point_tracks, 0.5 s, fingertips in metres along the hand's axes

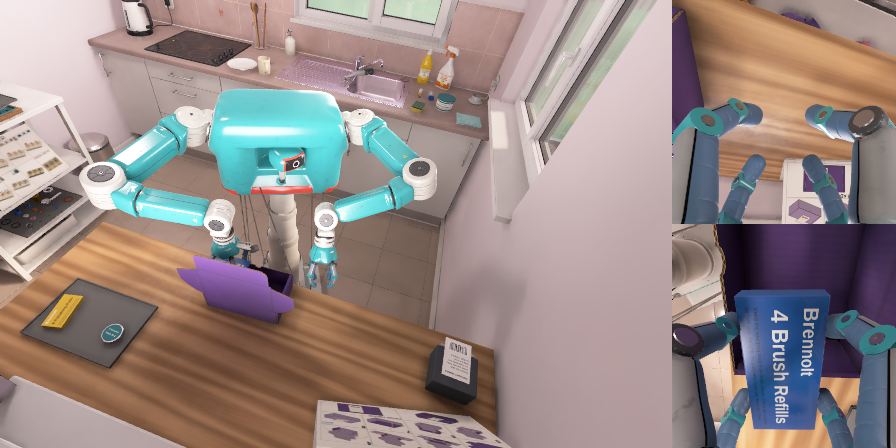R -331 125 1019, -11 68 72, -83 34 -45, 78, tips 0 -47 123, 44 0 123, 0 45 123, -45 0 123. L -45 175 1022, -8 93 36, 67 -22 71, 47, tips 0 30 123, 30 0 123, 0 -31 123, -31 0 123. Base. Camera 1840, 10 -69 -72
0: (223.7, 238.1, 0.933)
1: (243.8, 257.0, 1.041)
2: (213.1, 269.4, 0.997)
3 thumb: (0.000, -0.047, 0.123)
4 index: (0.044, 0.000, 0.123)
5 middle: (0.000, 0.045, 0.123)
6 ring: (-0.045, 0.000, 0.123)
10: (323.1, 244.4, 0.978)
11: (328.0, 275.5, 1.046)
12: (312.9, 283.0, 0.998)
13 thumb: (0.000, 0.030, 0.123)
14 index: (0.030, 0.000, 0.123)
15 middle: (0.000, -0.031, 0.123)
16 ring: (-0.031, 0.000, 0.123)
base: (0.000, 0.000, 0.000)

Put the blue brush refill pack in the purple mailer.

0: (238.2, 258.0, 0.960)
1: (254.3, 276.1, 1.063)
2: (229.1, 286.1, 1.028)
3 thumb: (0.000, -0.039, 0.123)
4 index: (0.033, -0.005, 0.121)
5 middle: (-0.003, 0.033, 0.121)
6 ring: (-0.028, -0.005, 0.121)
10: (323.1, 244.3, 0.979)
11: (327.9, 275.4, 1.046)
12: (312.9, 282.9, 0.998)
13 thumb: (0.000, 0.030, 0.122)
14 index: (0.030, 0.000, 0.122)
15 middle: (0.000, -0.030, 0.122)
